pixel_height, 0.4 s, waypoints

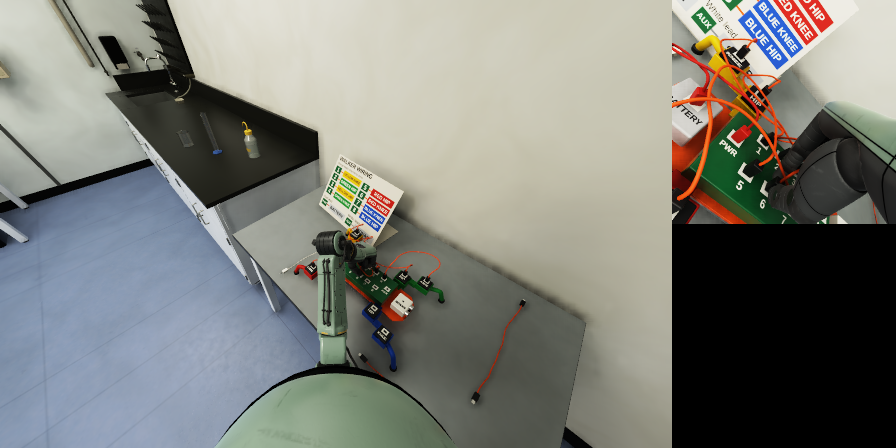R 94 700 482, 15 98 -13, 71 -1 70, 0, tips 19 42 148, 22 64 150, 8 53 77, -13 51 68. Base. Head 0 44. Camera 807, 0 69 72, 100 0 0

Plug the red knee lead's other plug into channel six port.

R360271101499500500501t503522492i504478491m500500500r500500500 B500500500
